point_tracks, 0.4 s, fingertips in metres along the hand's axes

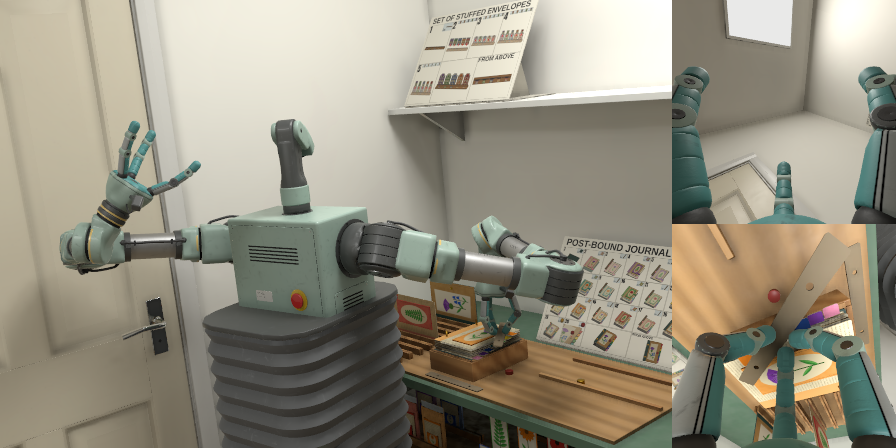R 397 259 1941, 11 98 18, -95 5 30, 14, tips 0 -18 145, 10 8 143, -10 8 143. L -348 -159 1562, 55 -83 1, 83 55 2, 142, tips 0 82 147, 71 -41 147, -71 -41 147. Base. Camera 756, -11 -98 -17
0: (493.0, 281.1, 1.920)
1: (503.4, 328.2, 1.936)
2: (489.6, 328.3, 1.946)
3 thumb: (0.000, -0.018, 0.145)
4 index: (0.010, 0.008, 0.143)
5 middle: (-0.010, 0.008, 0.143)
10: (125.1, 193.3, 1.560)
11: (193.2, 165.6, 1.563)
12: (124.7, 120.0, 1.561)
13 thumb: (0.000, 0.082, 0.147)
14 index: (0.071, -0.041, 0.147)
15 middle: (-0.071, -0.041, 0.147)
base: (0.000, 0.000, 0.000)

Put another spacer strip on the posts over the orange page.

0: (464.5, 271.4, 2.012)
1: (471.4, 317.1, 2.025)
2: (465.2, 315.9, 2.041)
3 thumb: (0.000, -0.014, 0.143)
4 index: (0.010, 0.006, 0.143)
5 middle: (-0.009, 0.005, 0.142)
10: (124.9, 193.4, 1.561)
11: (193.0, 165.7, 1.564)
12: (124.5, 120.2, 1.561)
